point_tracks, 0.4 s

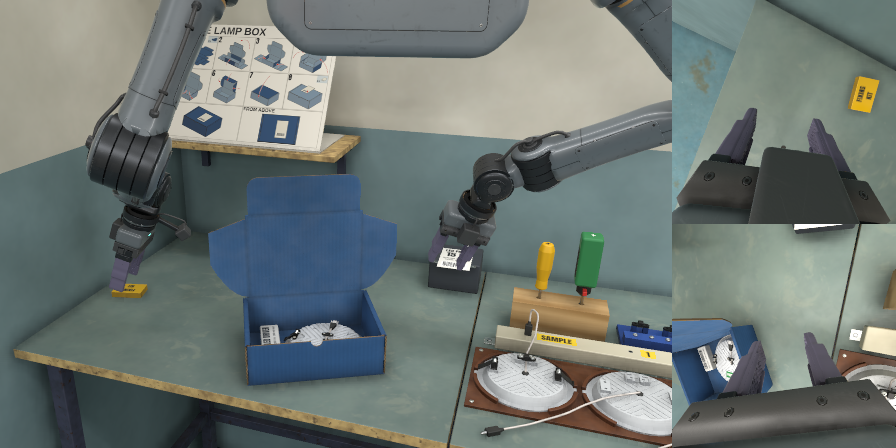R 223 67 1235, -28 72 63, 95 28 11, 50. L -432 106 1260, -35 87 35, 6 -36 93, 67. Base. Camera 687, 1 -93 -36
0: (471.4, 212.7, 1.159)
1: (429.8, 251.8, 1.231)
2: (462.2, 261.4, 1.239)
10: (137.6, 224.0, 1.217)
11: (131.6, 265.9, 1.300)
12: (115.5, 284.4, 1.219)
base: (0.000, 0.000, 0.000)

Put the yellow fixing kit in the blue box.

0: (471.4, 212.7, 1.160)
1: (429.7, 251.8, 1.231)
2: (462.2, 261.4, 1.239)
10: (139.1, 218.3, 1.316)
11: (128.2, 255.2, 1.398)
12: (112.9, 271.8, 1.318)
